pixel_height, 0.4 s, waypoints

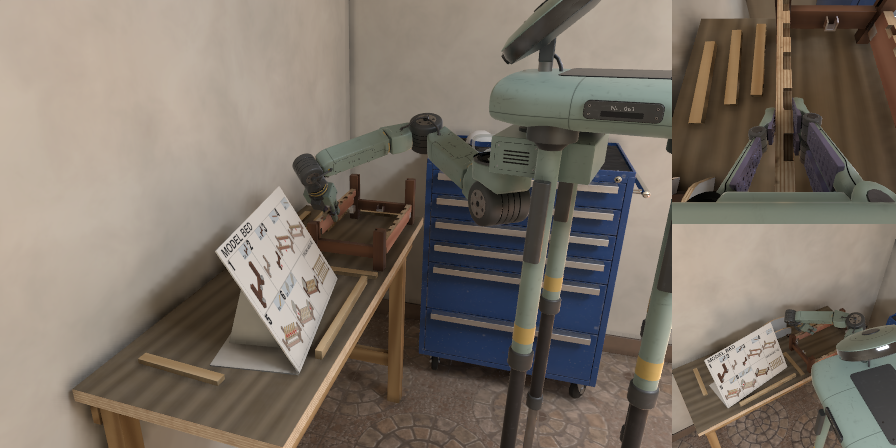R -27 560 1553, 24 74 62, 93 0 -36, 18. Base. Camera 660, -1 36 93, 100 2 0

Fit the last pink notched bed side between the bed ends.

R330216085500499500484 B500500500
